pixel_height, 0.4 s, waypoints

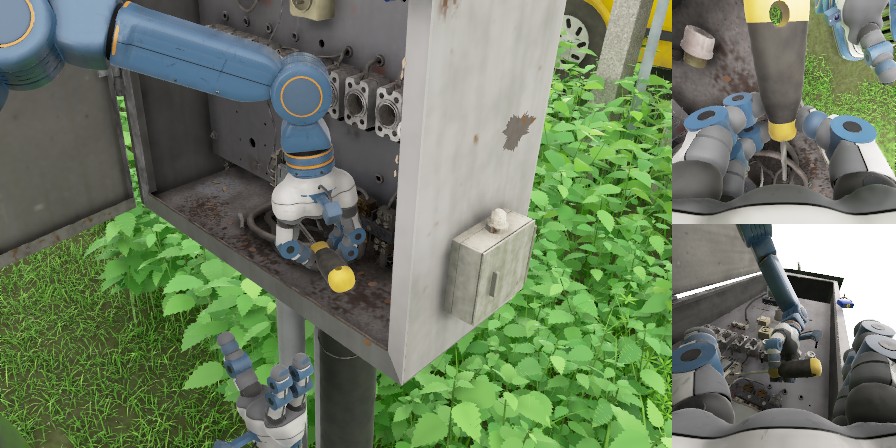R -93 527 571, -19 -95 24, 65 -31 -70, 115, tips 0 -72 116, 15 70 118, -15 71 117. L -18 438 686, 10 99 -3, -92 8 -37, 19, tips 0 20 114, 15 -23 117, -15 -22 118. Camera 543, 0 50 86, 100 -1 0

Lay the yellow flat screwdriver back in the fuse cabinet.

R257359015500500500499t500500500i500500500m501500500 L343272051501457511485t500482489i500519489m501520487
